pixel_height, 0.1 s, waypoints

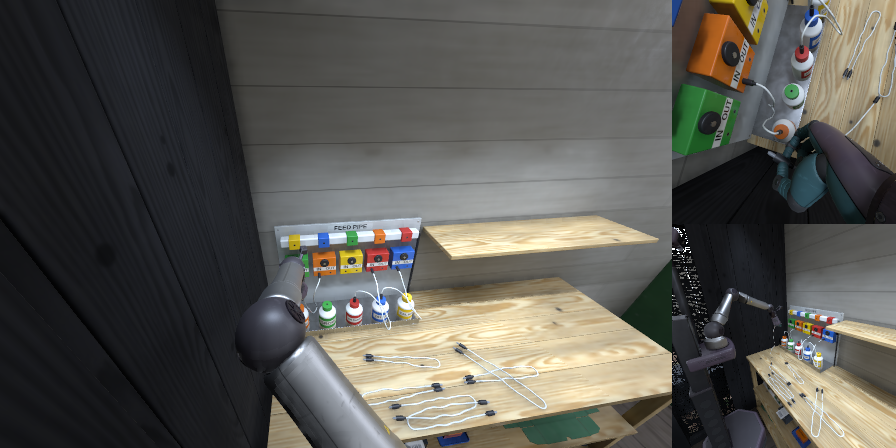R -186 640 649, -66 60 44, 70 71 9, 0, tips 19 37 106, 18 59 108, 7 45 62, -10 43 56, -22 42 51. Base. Camera 929, 0 47 88, 100 0 0

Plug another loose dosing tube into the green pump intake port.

R289284235499500510500t504529476i508469472m500500501r501500500l500500499 B500500500
